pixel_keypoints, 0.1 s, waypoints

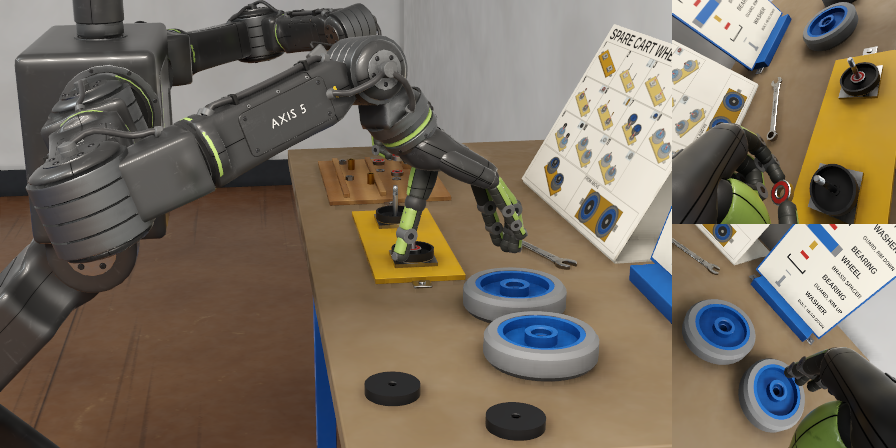R 124 21 1161, 2 95 30, 94 -12 32, 96, tips 15 -12 123, 21 106 124, 4 106 125, -13 107 122, -28 104 102. L 96 -91 1654, 2 95 30, -77 -18 62, 8, tips 18 -30 106, 18 -63 108, 6 -44 68, -10 -41 60, -21 -40 54. Base. Camera 508, -2 -95 -31

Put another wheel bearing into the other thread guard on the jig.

R616364500 L559301491554416490566420491t500499499i500502499m500500500r500500500l501500499 B499500500
